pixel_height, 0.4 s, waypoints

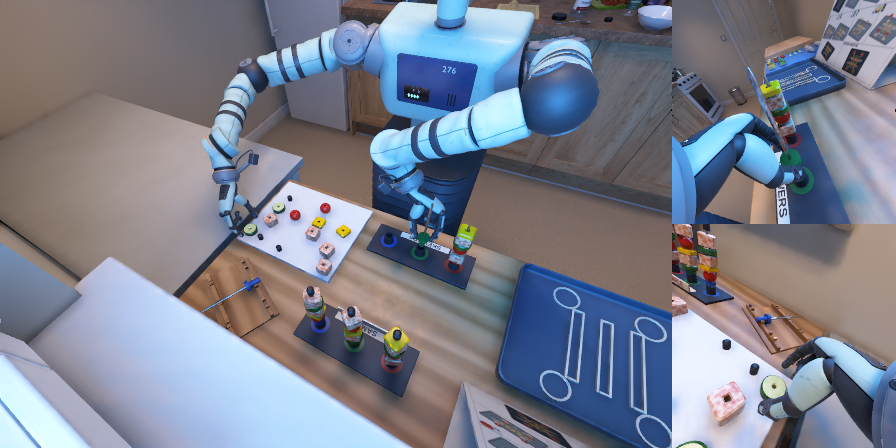R -276 593 506, 39 91 -16, -39 1 -92, 35, tips 13 7 104, 13 72 105, 5 36 62. L 153 560 416, -12 91 -41, -97 -1 26, 13, tips 12 -21 104, 13 -54 106, 6 -38 53. Base. Camera 634, -6 77 64, 100 8 0

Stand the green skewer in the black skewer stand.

R246223041500500500501t500499500i500500500m500500499 L424235074501500500487t502491498i502511497m500500500 B500500500
